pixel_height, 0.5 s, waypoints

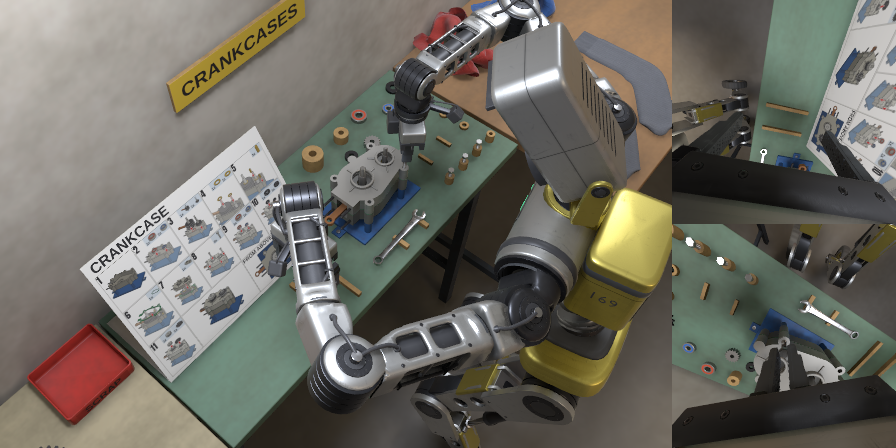R 141 1120 932, 0 100 0, 4 0 -100, 12. L -58 1090 635, 0 100 0, -75 0 66, 110. Base. Camera 1282, 0 83 56, 100 0 0

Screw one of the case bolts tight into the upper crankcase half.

R404159138500500500494 B500500500
